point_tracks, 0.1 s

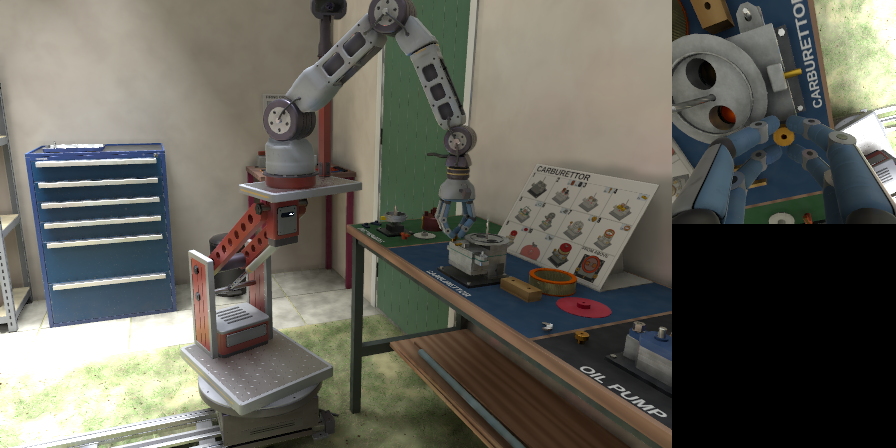R 328 21 1389, -1 97 25, -99 2 -10, 6, tips 19 -12 146, 18 10 146, -18 10 146, -18 -10 146. Base. Camera 473, 1 -97 -25
0: (456.1, 187.9, 1.360)
1: (457.8, 230.6, 1.391)
2: (448.6, 230.7, 1.388)
3: (0.019, -0.012, 0.146)
4: (0.018, 0.010, 0.146)
5: (-0.018, 0.010, 0.146)
6: (-0.018, -0.010, 0.146)
base: (0.000, 0.000, 0.000)

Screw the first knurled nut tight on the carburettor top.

0: (456.2, 186.8, 1.359)
1: (457.3, 228.7, 1.398)
2: (449.3, 230.5, 1.379)
3: (0.019, -0.015, 0.147)
4: (0.018, 0.014, 0.147)
5: (-0.018, 0.015, 0.147)
6: (-0.018, -0.014, 0.146)
